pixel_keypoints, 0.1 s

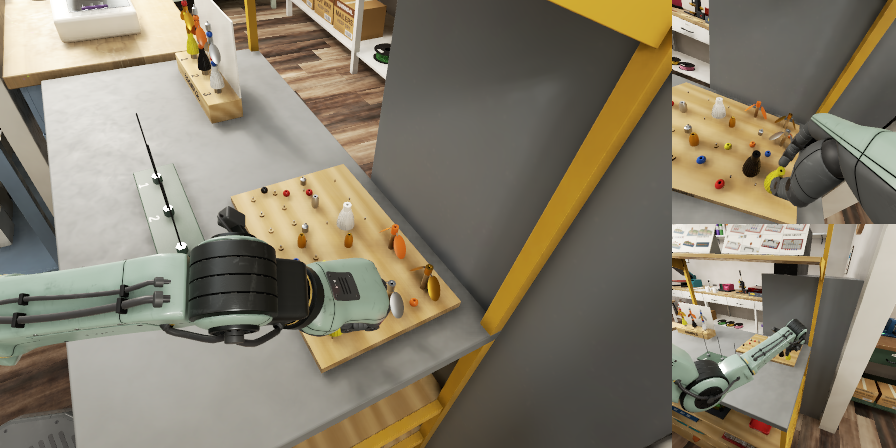R 1 120 588, -10 50 86, 94 -23 24, 8, tips 20 37 149, 21 76 150, 8 52 90, -13 48 80. Base. Camera 570, 6 -70 -72

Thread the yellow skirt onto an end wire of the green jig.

R510576501492629502507623499t499505500i500495500r501500500 B500500500
